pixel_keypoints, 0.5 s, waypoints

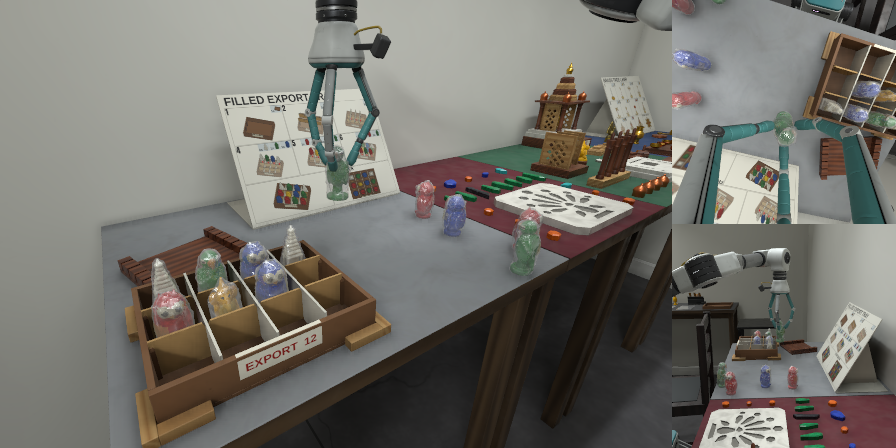R 2 -107 586, 0 91 41, -95 13 -27, 34, tips 0 -23 199, 21 13 199, -19 11 199. Base. Camera 320, -1 -91 -41

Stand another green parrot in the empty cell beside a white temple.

R473306252484440296469453256t500509497i486492495m514492495 B500500500
